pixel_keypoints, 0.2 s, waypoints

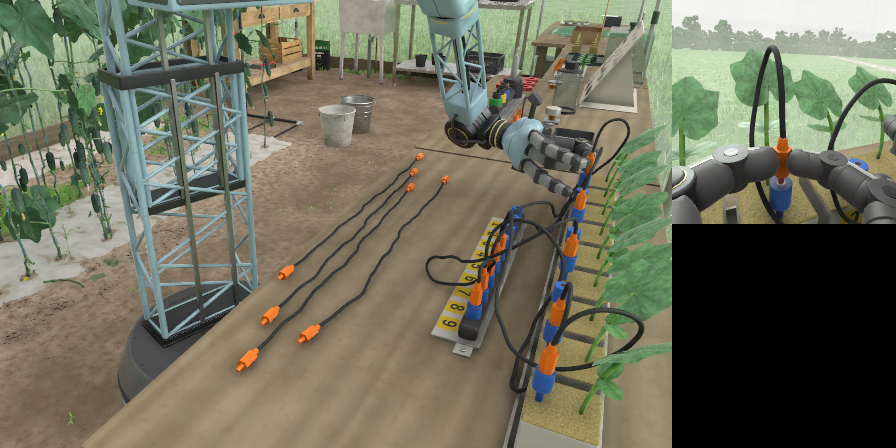R 487 -120 1035, 68 38 -62, -73 31 -61, 5, tips 0 -16 158, 30 95 176, 0 12 161, -30 95 176. Base. Camera 495, 1 -89 -45

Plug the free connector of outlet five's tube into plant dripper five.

R693386504751411502747414506t500519488i500500500m500468475r500501500 B500500500
